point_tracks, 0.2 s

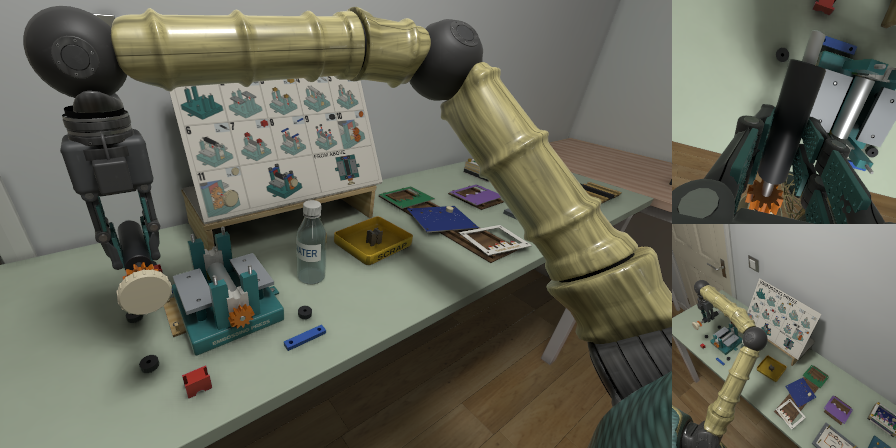R -275 28 465, -4 88 47, 84 -23 50, 30. Base. Camera 458, 5 -87 -49
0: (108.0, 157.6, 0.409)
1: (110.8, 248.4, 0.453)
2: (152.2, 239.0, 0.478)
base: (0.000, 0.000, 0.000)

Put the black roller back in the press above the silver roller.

0: (156.8, 150.1, 0.438)
1: (159.6, 234.9, 0.486)
2: (189.2, 228.0, 0.506)
